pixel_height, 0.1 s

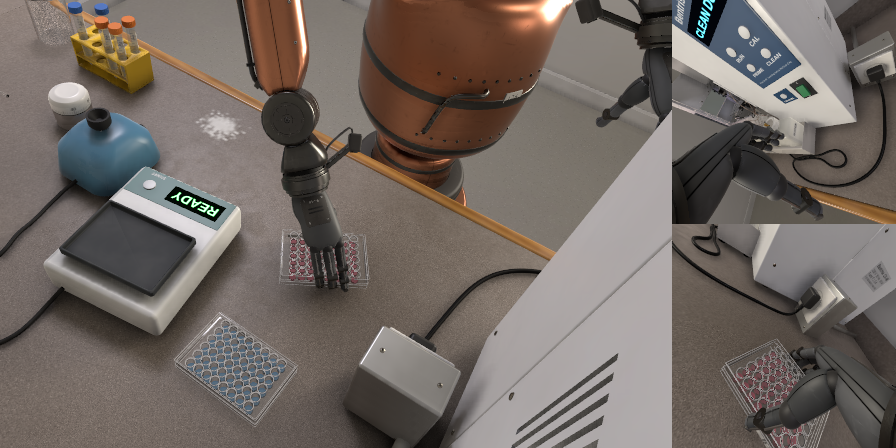R 72 609 437, 16 98 8, 30 3 -95, 81, tips 18 -4 104, 19 97 101, 2 85 105, -14 80 102. L 400 363 453, 0 100 0, -24 0 97, 81, tips 13 10 103, 18 -89 104, 3 -89 105, -11 -90 102. Camera 630, 10 77 63, 99 -13 0

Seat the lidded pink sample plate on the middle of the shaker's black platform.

R329253023500500500487t494531499i500499500m501489500r503477499 L625146267
